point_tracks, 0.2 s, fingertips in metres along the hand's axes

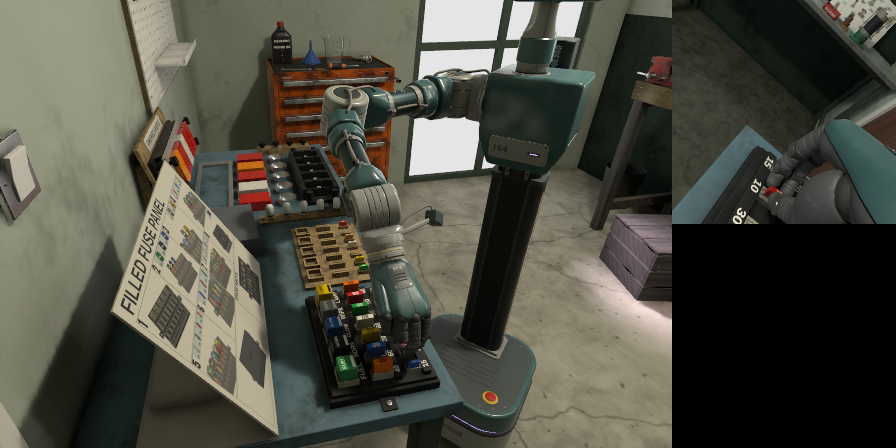R 114 190 669, 2 90 44, 33 41 -85, 0, tips 15 39 124, 24 55 125, 6 53 125, -10 43 56, -22 42 51. Camera 556, 0 -86 -51
0: (410.6, 278.6, 0.616)
1: (403.0, 337.3, 0.677)
2: (408.9, 345.4, 0.660)
3 thumb: (0.015, 0.039, 0.124)
4 index: (0.024, 0.055, 0.125)
5 middle: (0.006, 0.053, 0.125)
6 ring: (-0.010, 0.043, 0.056)
7 little: (-0.022, 0.042, 0.051)

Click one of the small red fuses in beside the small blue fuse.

0: (409.6, 284.8, 0.622)
1: (402.1, 342.1, 0.684)
2: (407.9, 350.3, 0.667)
3 thumb: (0.016, 0.059, 0.116)
4 index: (0.022, 0.047, 0.122)
5 middle: (0.005, 0.042, 0.119)
6 ring: (-0.011, 0.042, 0.056)
7 little: (-0.021, 0.042, 0.051)
